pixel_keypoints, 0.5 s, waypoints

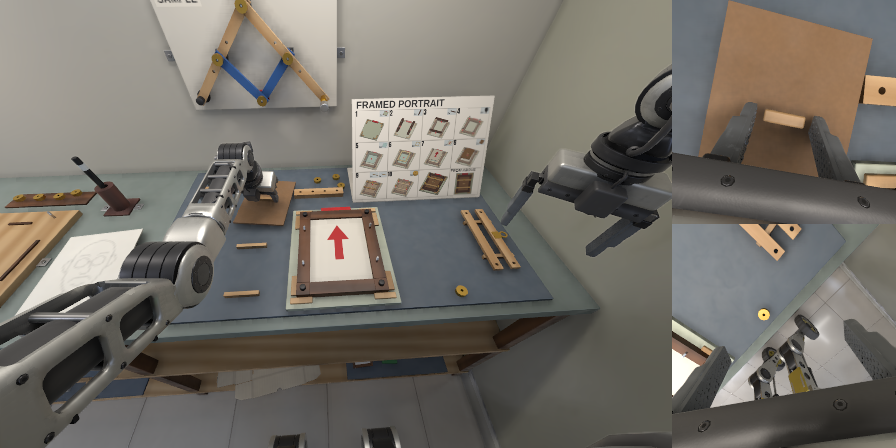R 342 12 389, 0 67 74, 85 39 -35, 110. L -210 -78 720, 3 30 95, 100 5 -5, 52. Base. Head -3 48. Camera 525, 0 -67 -74

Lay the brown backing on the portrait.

R774416501 L413426494432457495425456492
